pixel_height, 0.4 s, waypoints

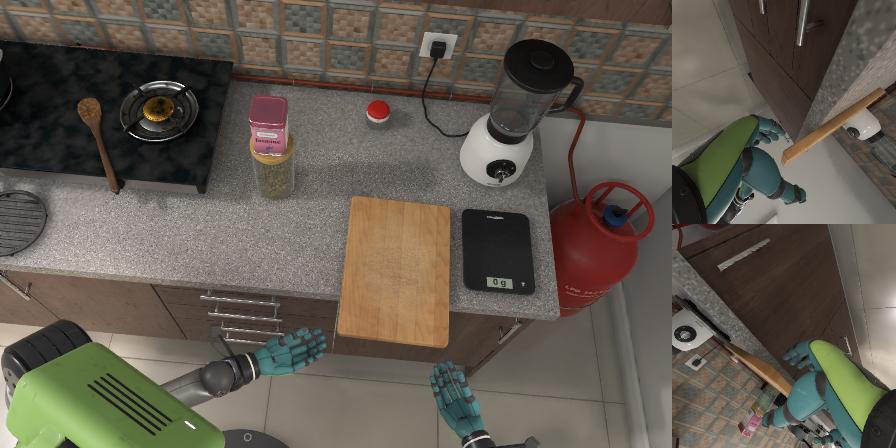R 310 1215 289, -34 -40 85, -2 91 42, 86, tips 15 -4 124, 21 97 125, 4 97 125, -12 98 122, -28 98 106. L -4 1214 368, 85 -40 36, -34 -92 -22, 86, tips 15 4 124, 21 -97 126, 4 -97 126, -12 -98 121, -27 -98 105. Camera 1232, 4 88 47, 100 -4 0

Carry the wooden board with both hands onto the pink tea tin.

R443366006506504516500t500500500i500499500m500500500r500499500l501500500 L318329009498500486499t500500500i500501500m500500500r500501500l500500500
